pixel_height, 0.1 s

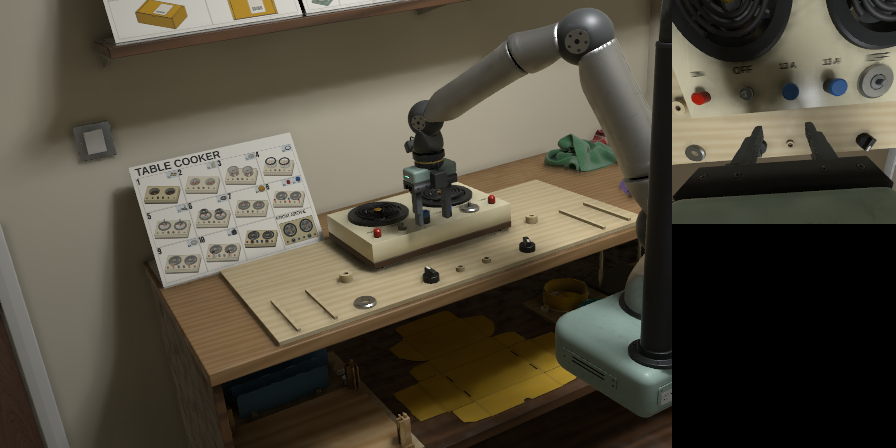R 153 573 1460, 0 100 1, 90 -1 43, 60. Base. Camera 690, -4 36 93, 99 11 0

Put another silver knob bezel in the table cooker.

R419228104500500500500 B500500500
